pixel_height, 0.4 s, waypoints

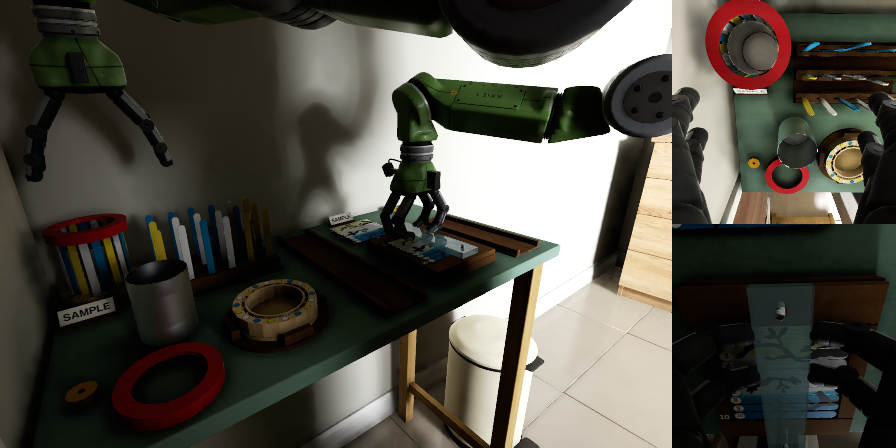R 144 250 636, 0 100 0, 83 0 55, 35, tips 18 -26 130, 18 25 130, -18 25 130, -18 -26 130. L -321 58 474, -9 98 15, 84 0 54, 126, tips 18 74 146, 18 -74 147, -18 -74 147, -18 74 147. Base. Camera 280, -1 33 95, 100 4 0

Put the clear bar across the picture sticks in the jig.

R412238022500500500485t500506497i500488495m500488495r500513495 L103159223t500500500i500500500m500500500r500500500 B500500500
